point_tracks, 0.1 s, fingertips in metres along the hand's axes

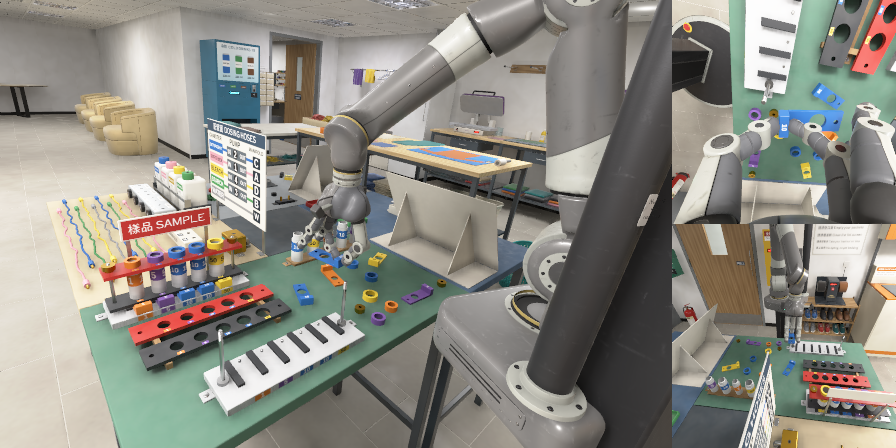R 12 70 807, -6 89 45, -74 -34 58, 9, tips 0 -17 175, 30 102 174, 0 15 178, -30 102 174. Base. Camera 1347, 8 -93 -37
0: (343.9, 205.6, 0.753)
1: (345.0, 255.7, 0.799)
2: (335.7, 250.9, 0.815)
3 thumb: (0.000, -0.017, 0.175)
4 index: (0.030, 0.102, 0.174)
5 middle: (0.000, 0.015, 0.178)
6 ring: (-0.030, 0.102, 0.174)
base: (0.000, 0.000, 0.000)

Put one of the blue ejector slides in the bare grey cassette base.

0: (332.3, 217.7, 0.704)
1: (332.9, 269.8, 0.751)
2: (326.5, 265.8, 0.764)
3 thumb: (0.000, -0.009, 0.172)
4 index: (0.030, 0.108, 0.169)
5 middle: (0.000, 0.001, 0.173)
6 ring: (-0.030, 0.108, 0.169)
